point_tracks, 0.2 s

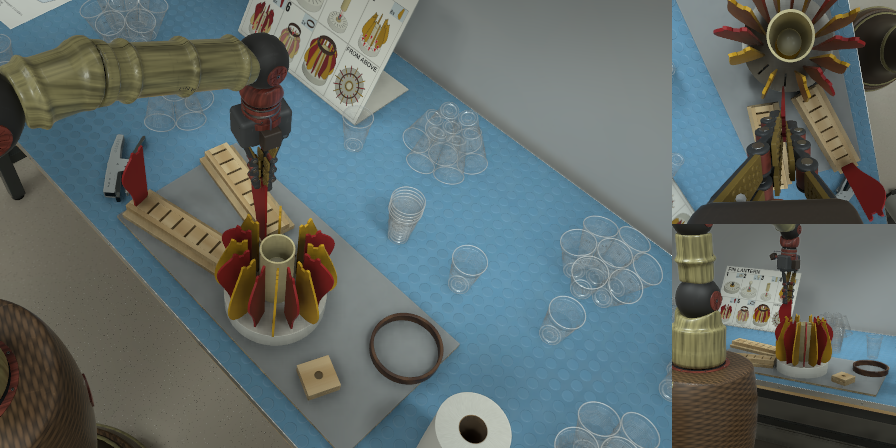R -137 -83 1261, -10 58 81, -87 34 -35, 3. Base. Camera 2096, 9 -58 -81
0: (259.8, 131.9, 1.164)
1: (265.0, 174.9, 1.265)
2: (253.4, 179.0, 1.257)
base: (0.000, 0.000, 0.000)

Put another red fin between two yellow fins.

0: (262.7, 151.0, 1.172)
1: (267.6, 193.2, 1.273)
2: (257.1, 195.9, 1.267)
